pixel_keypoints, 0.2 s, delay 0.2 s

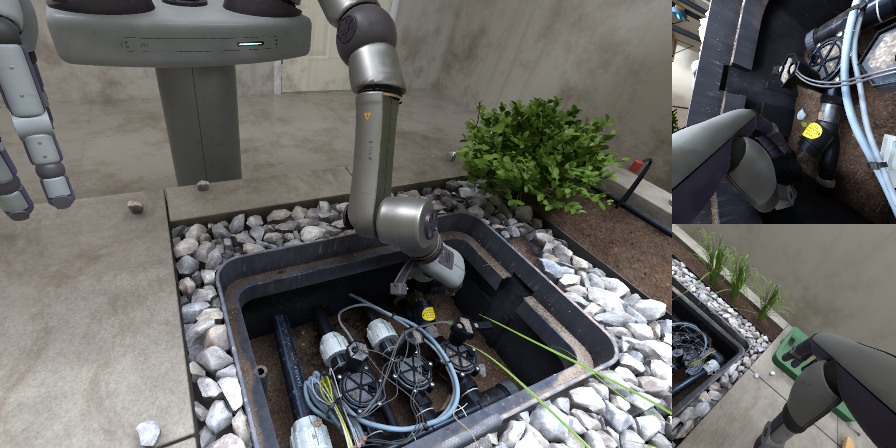R -224 -57 270, -11 77 63, 50 59 -63, 106, tips 16 -12 136, 28 115 137, 5 116 138, -18 116 134. L 179 121 740, -17 36 92, -96 -26 -8, 43, tips 8 -19 136, 25 -78 138, 6 -79 138, -11 -28 70. Camera 967, 11 -77 -63

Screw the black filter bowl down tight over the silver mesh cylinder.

R126112500204335500200451500 L612565500570579501601591501t507499501i500497500m500497500r500498514
